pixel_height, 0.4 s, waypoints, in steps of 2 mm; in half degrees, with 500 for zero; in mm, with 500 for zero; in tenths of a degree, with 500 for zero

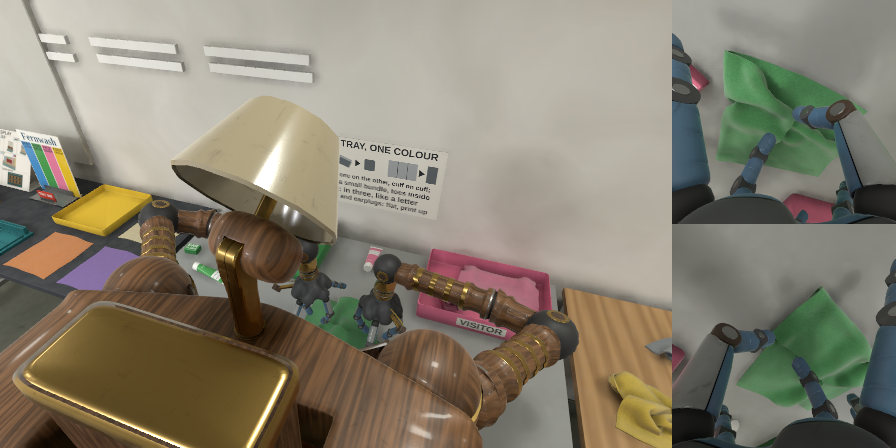R 123 1027 803, -6 100 2, -94 -6 34, 41, tips 0 -30 179, 146 0 158, 0 30 179, -146 0 157. L -71 1025 872, 9 100 -3, -76 8 64, 40, tips 0 30 179, 143 0 160, 0 -30 179, -146 0 157. Base. Camera 1908, 0 60 80, 100 1 0

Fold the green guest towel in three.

R373294438498493493499t500500500i500500500m500500500r500500500 L323289439502472510501i504500496m500500500r501500500 B500500500
